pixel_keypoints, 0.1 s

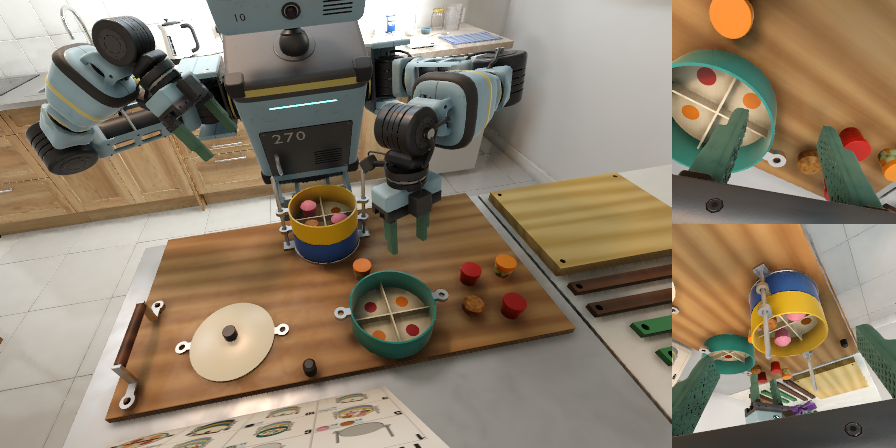R -234 -169 632, 58 66 48, 14 -66 74, 110. L 132 29 586, 14 82 56, 88 -36 32, 56. Base. Camera 1410, -7 -75 -66

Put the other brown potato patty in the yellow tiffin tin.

R333294500 L603459459615535464578552478 B500500500
